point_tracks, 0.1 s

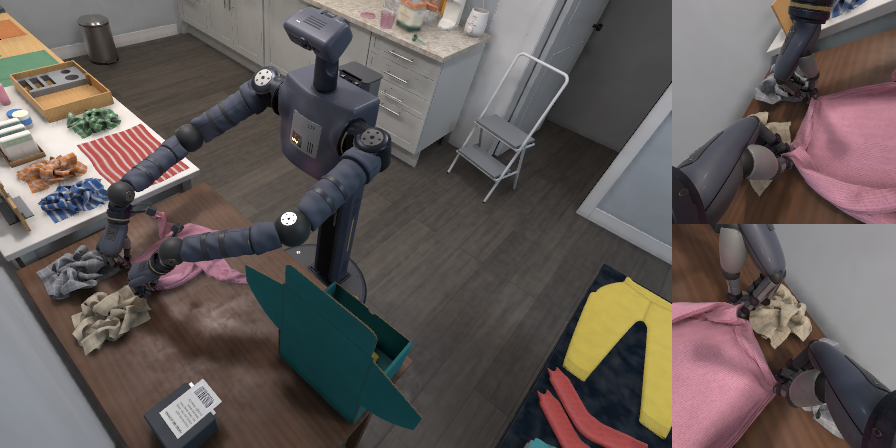R -653 123 1243, -6 71 70, -21 68 -70, 0, tips 16 39 125, 22 51 126, 4 47 125, -13 47 121, -28 49 109. L -542 180 1172, -11 66 75, 99 6 9, 0, tips 15 -42 125, 22 -55 127, 3 -49 124, -12 -47 122, -27 -49 109. Base. Camera 1057, 11 -70 -71
0: (111.8, 236.2, 1.159)
1: (126.7, 260.3, 1.250)
2: (123.0, 265.1, 1.236)
3: (0.016, 0.039, 0.125)
4: (0.022, 0.051, 0.126)
5: (0.004, 0.047, 0.125)
6: (-0.013, 0.047, 0.121)
7: (-0.028, 0.049, 0.109)
10: (139.6, 260.5, 1.083)
11: (153.6, 284.7, 1.173)
12: (146.5, 284.3, 1.171)
13: (0.015, -0.042, 0.125)
14: (0.022, -0.055, 0.127)
15: (0.003, -0.049, 0.124)
16: (-0.012, -0.047, 0.122)
17: (-0.027, -0.049, 0.109)
base: (0.000, 0.000, 0.000)

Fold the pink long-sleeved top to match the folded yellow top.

0: (111.8, 236.3, 1.158)
1: (126.7, 260.3, 1.250)
2: (123.0, 265.1, 1.236)
3: (0.022, 0.082, 0.099)
4: (0.018, 0.024, 0.112)
5: (0.005, 0.036, 0.118)
6: (-0.013, 0.048, 0.122)
10: (138.8, 260.8, 1.092)
11: (152.9, 284.9, 1.183)
12: (145.9, 284.4, 1.181)
13: (0.021, -0.086, 0.099)
14: (0.019, -0.026, 0.113)
15: (0.005, -0.039, 0.119)
17: (-0.027, -0.050, 0.109)
